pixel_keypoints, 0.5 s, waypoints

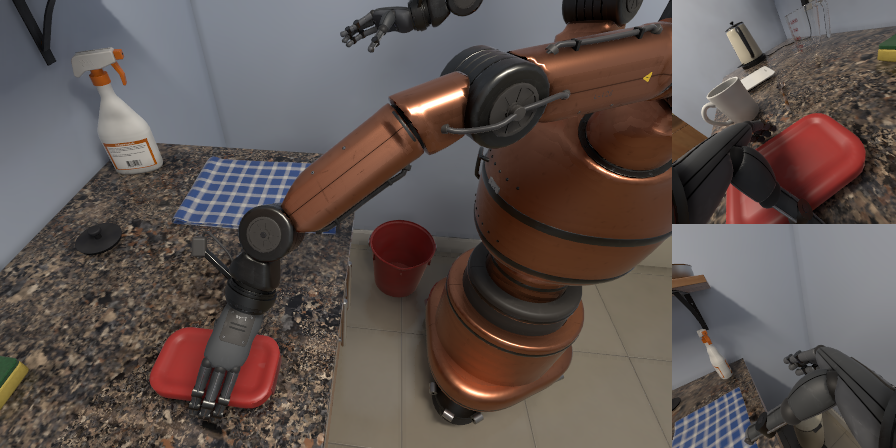R 46 -378 764, -74 67 1, -52 -58 63, 81, tips 13 -10 103, 18 89 104, 3 90 105, -11 90 102. L -170 195 518, -36 61 71, 12 -72 68, 81, tips 13 25 94, 18 -105 94, 3 -107 94, -11 -107 91. Camera 521, -1 -72 -70

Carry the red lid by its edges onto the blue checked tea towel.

R564168500 L393657509391659507367763508t500503498i500499499m500499500r500500500
